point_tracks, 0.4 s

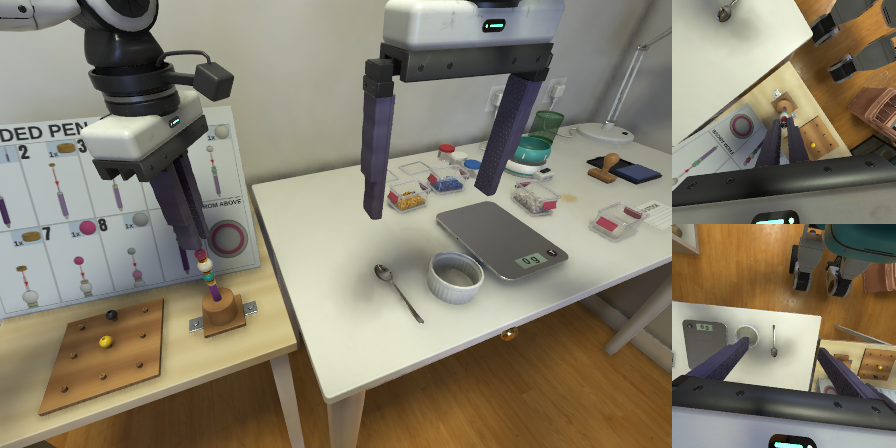R 103 -34 328, 0 79 61, -95 20 -25, 128. L -188 15 408, 0 79 61, -11 61 -78, 12. Base. Camera 1197, 0 -79 -61
0: (460.4, 67.0, 0.255)
1: (489.4, 179.9, 0.347)
2: (368.2, 203.6, 0.310)
10: (161.7, 149.1, 0.334)
11: (187.2, 242.1, 0.396)
12: (198.6, 226.6, 0.421)
base: (0.000, 0.000, 0.000)

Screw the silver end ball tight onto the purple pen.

10: (164.8, 158.3, 0.341)
11: (190.0, 247.7, 0.403)
12: (200.2, 233.4, 0.426)
